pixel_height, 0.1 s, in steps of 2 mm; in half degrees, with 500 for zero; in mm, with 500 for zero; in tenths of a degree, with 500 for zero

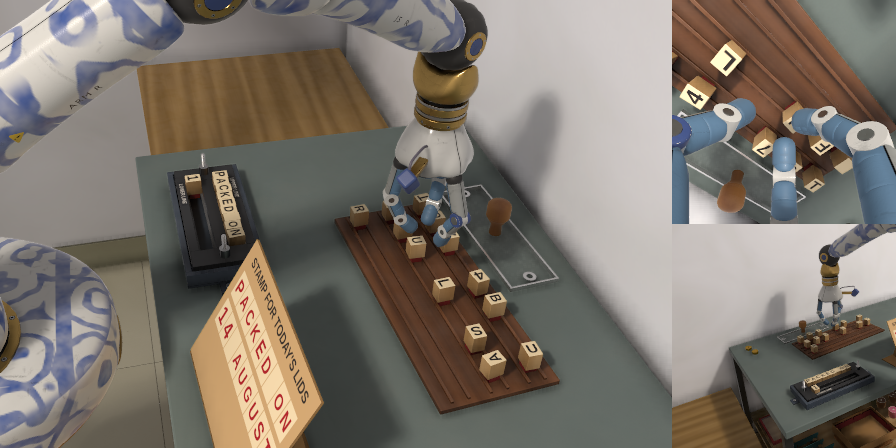R 128 610 810, -2 100 1, -57 -2 82, 26, tips 0 -32 147, 13 8 147, -14 8 147. Base. Camera 1499, 2 61 80, 100 -3 0

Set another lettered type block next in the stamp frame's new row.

R460236441500516499501t500500501i500501500m500500500 B500500500
